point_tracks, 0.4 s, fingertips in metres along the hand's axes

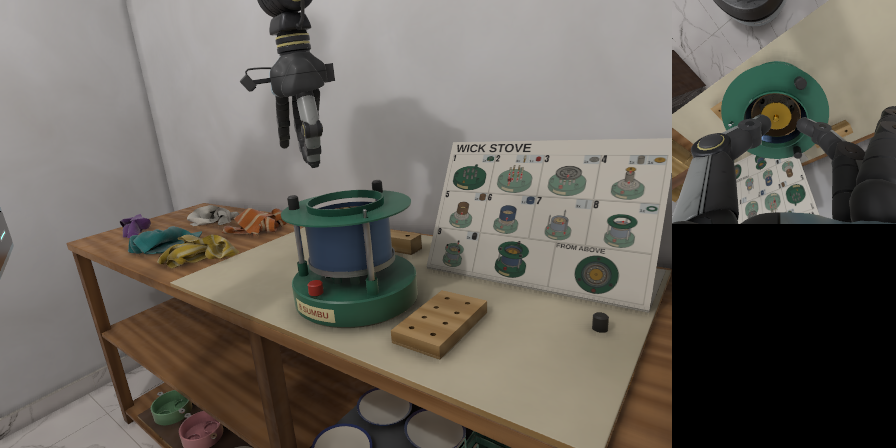R -49 -134 820, 13 94 31, -24 -27 93, 34, tips 0 -30 175, 30 124 158, 0 28 178, -30 124 157. Camera 419, -12 -95 -28
0: (298.7, 85.1, 0.783)
1: (311.5, 153.5, 0.795)
2: (306.2, 150.0, 0.845)
3 thumb: (0.000, -0.030, 0.175)
4 index: (0.030, 0.124, 0.158)
5 middle: (0.000, 0.028, 0.178)
6 ring: (-0.030, 0.124, 0.157)

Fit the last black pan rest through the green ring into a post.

0: (353.7, 95.3, 0.744)
1: (367.5, 166.7, 0.756)
2: (357.9, 162.4, 0.807)
4 index: (0.030, 0.126, 0.156)
5 middle: (0.000, 0.029, 0.178)
